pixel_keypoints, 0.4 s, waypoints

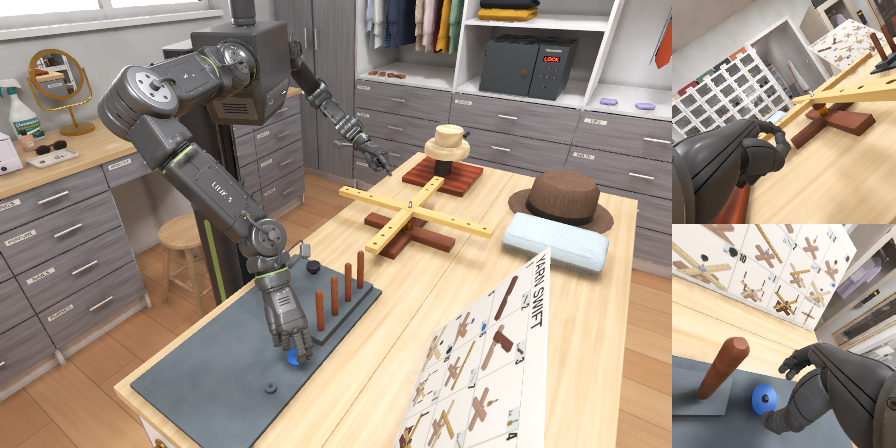R -72 218 725, 2 84 54, 45 48 -75, 50, tips 13 8 104, 20 71 105, 5 71 105, -8 34 55, -18 33 50. L 140 -155 1273, 25 96 14, -66 6 75, 0, tips 28 -66 79, 24 -92 102, 4 -33 54, -8 -32 49, -18 -32 46. Base. Camera 629, -1 -84 -54

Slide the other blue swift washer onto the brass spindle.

R456625528455675522467712530t500500500i500500500m500500500r500500500l500500500 L534372500t500500500i500500500m500500500r500500500l500500500 B500500500
